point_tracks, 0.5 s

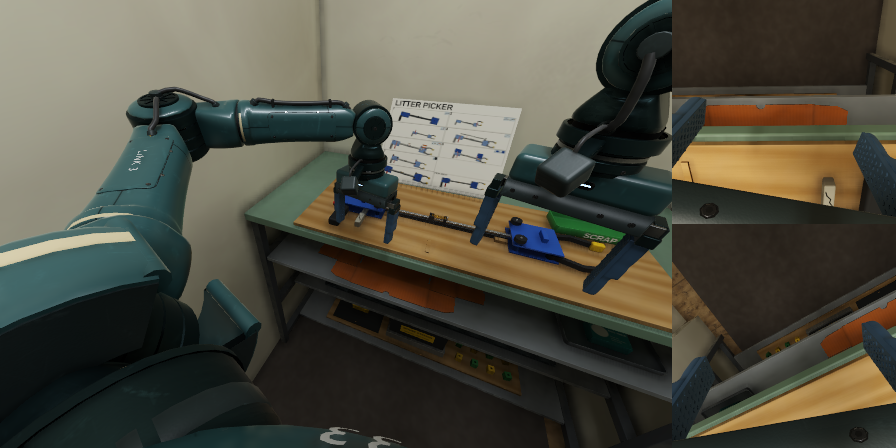R 237 38 303, 0 80 60, -75 -40 53, 110. L 58 4 529, 1 81 58, -79 -35 51, 110. Base. Head 42 37. Camera 450, 0 -80 -60
0: (590.3, 161.1, 0.231)
1: (599.2, 282.5, 0.269)
2: (473.9, 231.9, 0.338)
10: (365.7, 172.1, 0.459)
11: (337.9, 214.5, 0.562)
12: (389.4, 236.4, 0.496)
base: (0.000, 0.000, 0.000)
head: (0.730, 0.646)

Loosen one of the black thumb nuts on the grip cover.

0: (590.0, 161.5, 0.231)
1: (599.1, 282.8, 0.269)
2: (473.8, 232.2, 0.338)
10: (365.7, 170.4, 0.459)
11: (337.8, 211.8, 0.564)
12: (388.0, 235.3, 0.496)
